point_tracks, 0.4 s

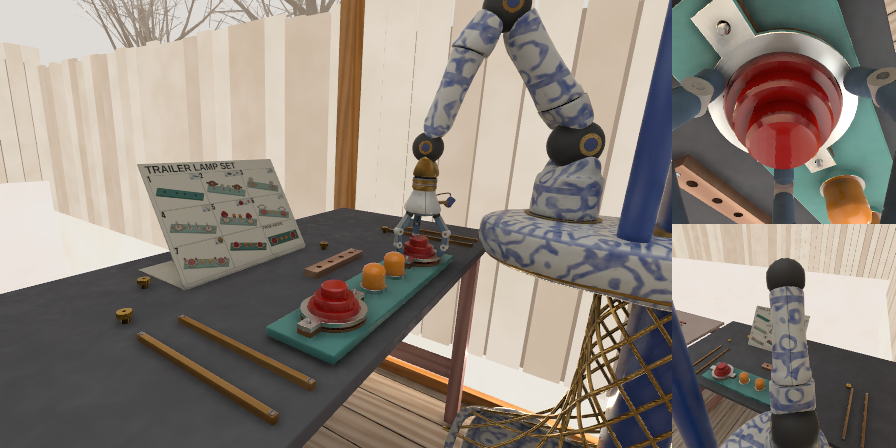R 212 60 920, -4 97 22, -7 22 -97, 93, tips 0 -54 146, 48 27 146, -48 28 146. Base. Camera 319, 3 -97 -23
0: (421.9, 200.2, 0.893)
1: (414.3, 240.5, 0.975)
2: (421.1, 253.0, 0.865)
3: (0.000, -0.054, 0.146)
4: (0.048, 0.027, 0.146)
5: (-0.048, 0.028, 0.146)
base: (0.000, 0.000, 0.000)

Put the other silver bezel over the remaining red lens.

0: (422.1, 201.3, 0.893)
1: (414.9, 242.2, 0.968)
2: (420.9, 253.2, 0.872)
3: (0.000, -0.057, 0.146)
4: (0.049, 0.028, 0.146)
5: (-0.048, 0.028, 0.147)
